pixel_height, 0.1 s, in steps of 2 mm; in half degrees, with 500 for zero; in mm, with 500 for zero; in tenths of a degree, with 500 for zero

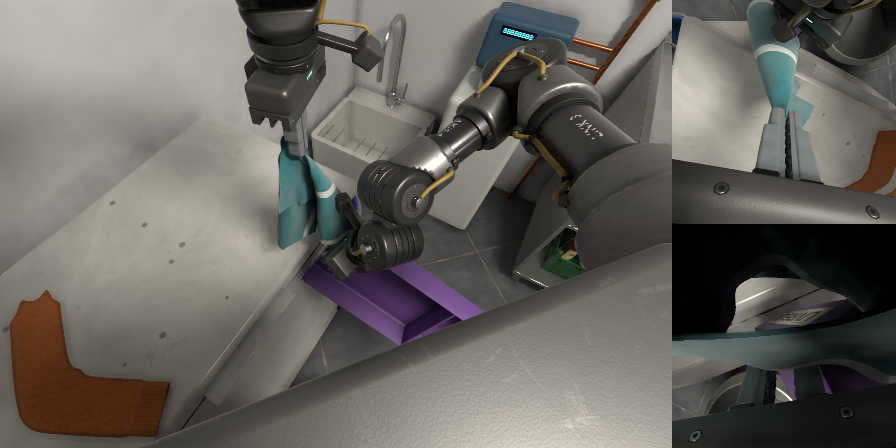R -9 592 312, -42 83 36, 67 3 74, 14. L -51 315 331, 0 100 0, -32 0 -95, 2. Base. Camera 1493, 0 84 54, 100 0 0

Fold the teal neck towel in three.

R333254449502500503499 L303147587500500500498 B500500500
